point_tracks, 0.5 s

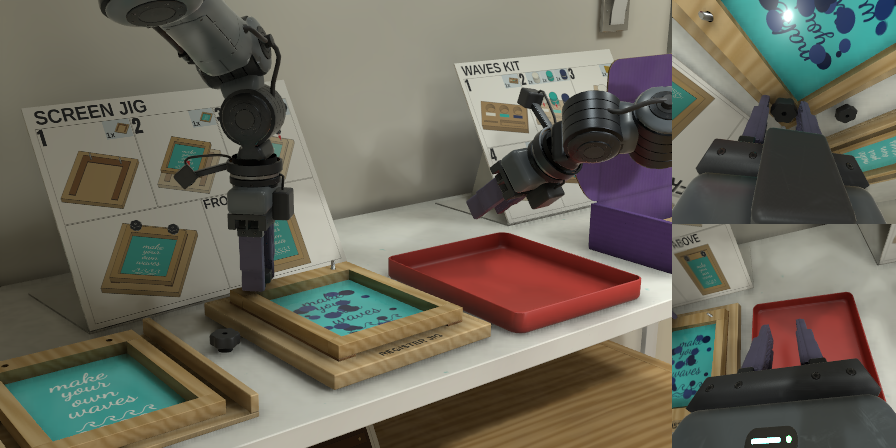R 209 -28 1283, -47 42 78, 80 -17 58, 34. L -100 66 1213, 1 96 27, -17 27 -95, 41. Base. Camera 450, -1 -96 -27
0: (544.4, 161.0, 1.190)
1: (473.8, 205.9, 1.267)
2: (501.9, 199.5, 1.299)
10: (254.3, 183.3, 1.180)
11: (251.4, 281.7, 1.184)
12: (263.0, 266.6, 1.241)
base: (0.000, 0.000, 0.000)

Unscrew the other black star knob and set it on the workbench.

0: (544.7, 161.0, 1.190)
1: (474.1, 206.0, 1.267)
2: (502.1, 199.6, 1.298)
10: (254.3, 183.6, 1.180)
11: (234.1, 276.4, 1.205)
12: (280.6, 272.1, 1.220)
